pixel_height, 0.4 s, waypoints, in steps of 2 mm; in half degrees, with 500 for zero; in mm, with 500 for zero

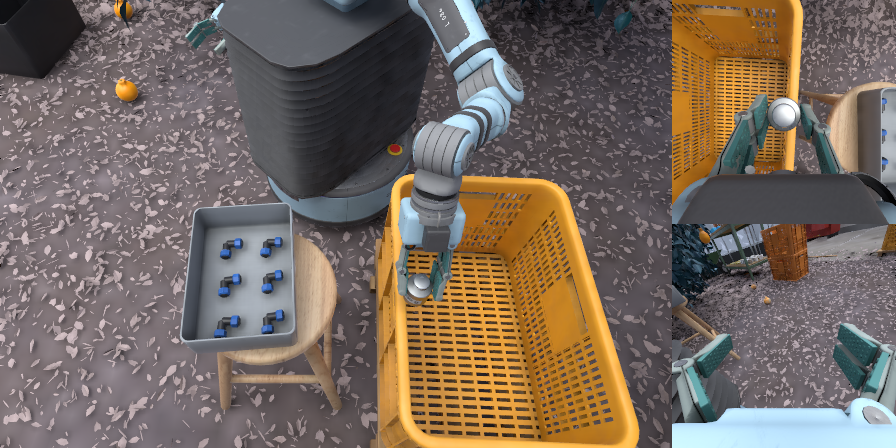R -372 761 1062, -58 29 -76, -73 23 64, 120. L 142 613 269, 0 92 -40, -100 -1 -2, 41. Camera 1247, 1 85 53, 100 -1 0

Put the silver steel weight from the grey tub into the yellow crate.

R202047243500500500500 L456295270509480500490
